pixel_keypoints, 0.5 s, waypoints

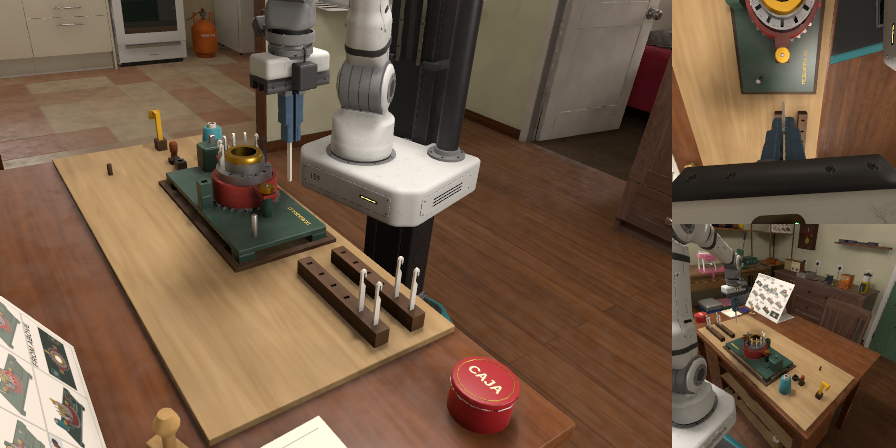R -70 -140 849, -4 87 49, 77 -29 57, 3. Camera 527, 5 -87 -49

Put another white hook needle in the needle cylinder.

R396224581394334585404337566
